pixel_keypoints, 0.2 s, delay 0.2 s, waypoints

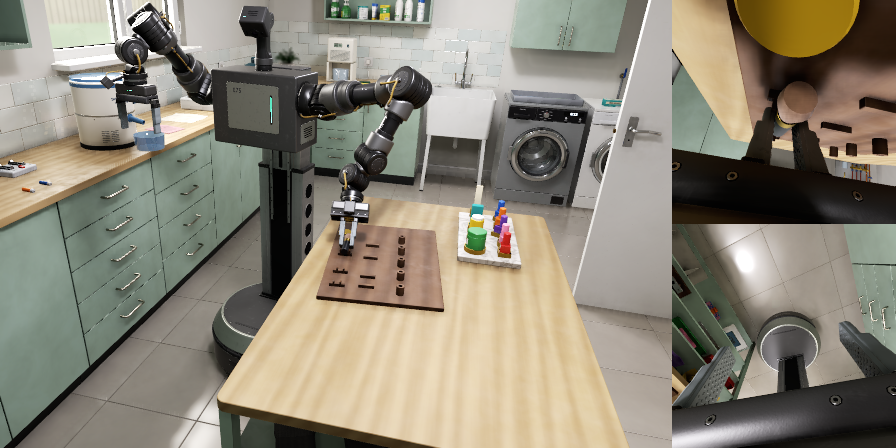R -566 -282 1450, -3 92 40, -92 -19 35, 110. L 31 53 1450, -12 93 -36, 99 9 -11, 19. Base. Camera 665, 3 -92 -40

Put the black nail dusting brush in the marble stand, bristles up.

R300290500 L515467499513524500506523498 B500500500
